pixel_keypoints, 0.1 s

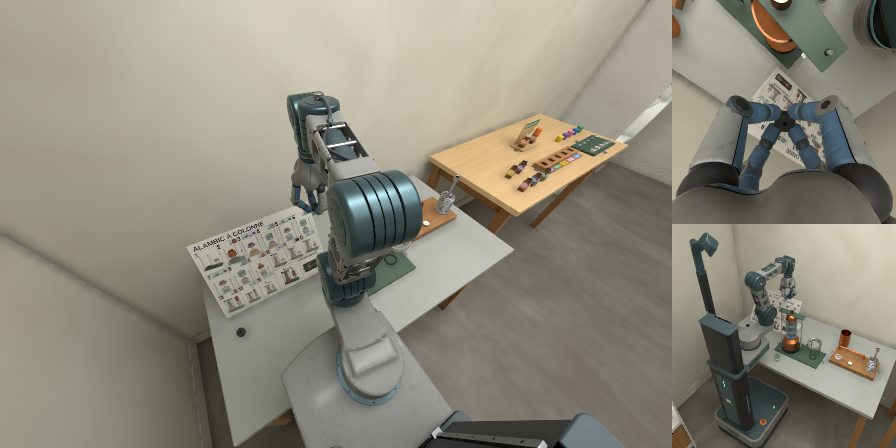R -59 -54 649, -1 66 75, -89 34 -31, 21, tips 0 -19 156, 20 0 156, 0 21 156, -19 0 156. Base. Camera 837, 0 -67 -75

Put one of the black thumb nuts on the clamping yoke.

R481418494488469490479473497t500525484i460500471m500459470r539500471 B500500500
